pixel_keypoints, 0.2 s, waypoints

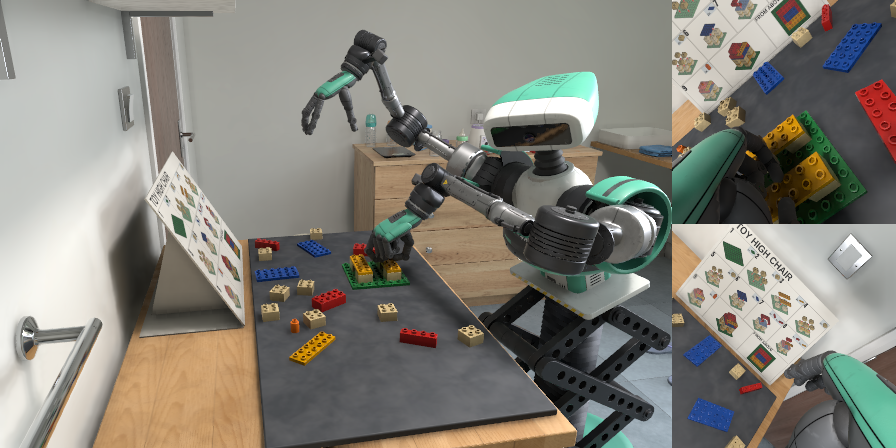R -10 -234 1297, 0 94 33, -94 12 -33, 96, tips 15 -12 123, 21 106 124, 4 106 125, -13 107 122, -28 104 102. L 120 91 1197, 2 94 34, 99 -7 11, 8, tips 18 -31 105, 18 -63 106, 6 -45 63, -10 -43 56, -22 -42 51. Base. Camera 513, -1 -95 -32

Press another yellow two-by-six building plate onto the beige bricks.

R494282500516355500472359500t500500500 L556499509556573505548573506t501489496i502512496m500500501r500500500l501501500 B500500500
